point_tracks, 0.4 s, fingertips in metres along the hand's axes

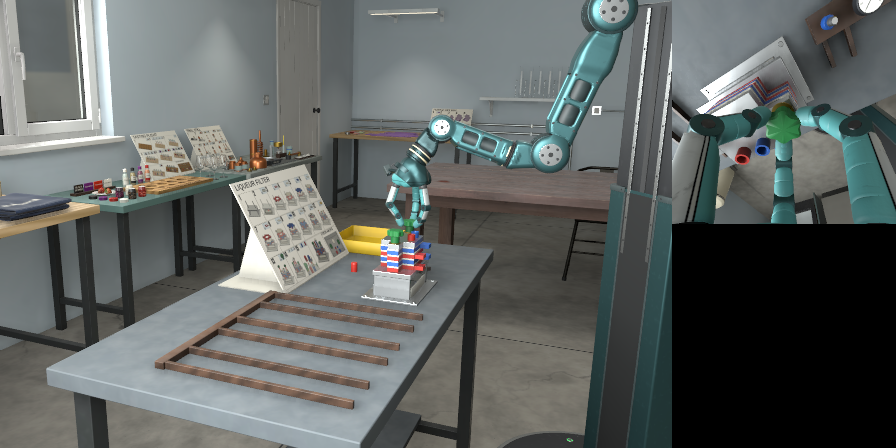R 190 -8 1626, -1 98 22, 99 -2 13, 28, tips 0 -23 152, 19 11 152, -19 11 152. Base. Camera 1316, 1 -98 -22
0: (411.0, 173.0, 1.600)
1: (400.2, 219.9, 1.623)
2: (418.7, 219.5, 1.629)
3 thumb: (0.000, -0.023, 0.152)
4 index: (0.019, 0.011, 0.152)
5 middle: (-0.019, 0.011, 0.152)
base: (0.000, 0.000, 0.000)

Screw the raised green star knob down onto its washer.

0: (411.0, 172.6, 1.600)
1: (398.9, 219.6, 1.623)
2: (420.0, 219.1, 1.630)
3 thumb: (0.000, -0.028, 0.151)
4 index: (0.023, 0.013, 0.151)
5 middle: (-0.023, 0.013, 0.151)
